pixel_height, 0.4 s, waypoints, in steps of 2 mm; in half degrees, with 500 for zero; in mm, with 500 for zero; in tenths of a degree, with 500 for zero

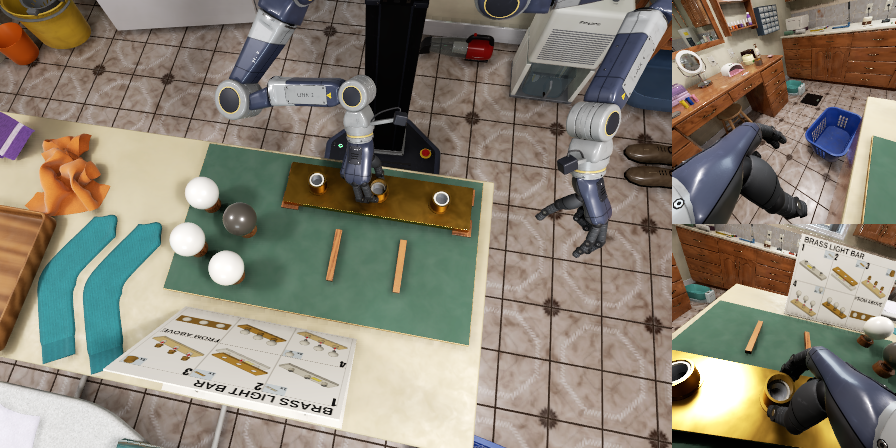R 43 959 425, 35 92 -15, -40 0 -92, 36, tips 17 20 124, 23 72 126, 4 69 125, -10 43 56, -22 42 51. L 421 879 280, -33 90 -28, -64 0 77, 86, tips 15 4 124, 24 -97 125, 7 -97 125, -10 -41 66, -21 -39 59. Base. Camera 1895, -5 94 33, 100 6 0

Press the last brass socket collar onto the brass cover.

R374192455500500500485t502536487i499479494m501483494r500500500l501499501 L560232508500500500501t500500500i500500500r500500499l500500499 B500500500
